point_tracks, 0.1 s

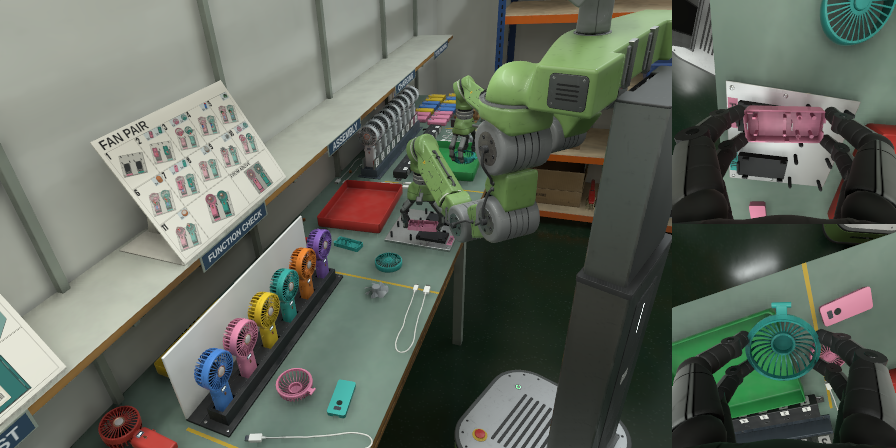R 485 -265 1882, 10 85 52, -64 45 -62, 70, tips 19 -44 146, 18 42 146, -18 40 146, -18 -42 146. L 279 -4 1577, 10 85 51, -95 -8 31, 87, tips 18 52 147, 18 -51 147, -18 -51 147, -18 52 146. Base. Camera 913, -10 -85 -51
0: (463.4, 123.6, 1.820)
1: (467.9, 149.3, 1.910)
2: (456.5, 158.0, 1.855)
3: (0.019, -0.044, 0.146)
4: (0.018, 0.042, 0.146)
5: (-0.018, 0.040, 0.146)
6: (-0.018, -0.042, 0.146)
10: (422.0, 188.3, 1.515)
11: (405.6, 220.4, 1.593)
12: (439.3, 223.0, 1.560)
13: (0.018, 0.052, 0.147)
14: (0.018, -0.051, 0.147)
15: (-0.018, -0.051, 0.147)
16: (-0.018, 0.052, 0.146)
base: (0.000, 0.000, 0.000)

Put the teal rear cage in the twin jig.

0: (463.2, 123.5, 1.820)
1: (466.8, 149.9, 1.905)
2: (457.2, 157.2, 1.859)
3: (0.018, -0.015, 0.140)
4: (0.018, -0.005, 0.131)
5: (-0.018, -0.005, 0.132)
6: (-0.018, 0.005, 0.130)
10: (429.2, 189.0, 1.531)
11: (415.7, 220.2, 1.611)
12: (443.8, 223.9, 1.574)
13: (0.018, 0.023, 0.144)
14: (0.018, -0.006, 0.138)
15: (-0.018, -0.006, 0.139)
16: (-0.018, 0.004, 0.137)
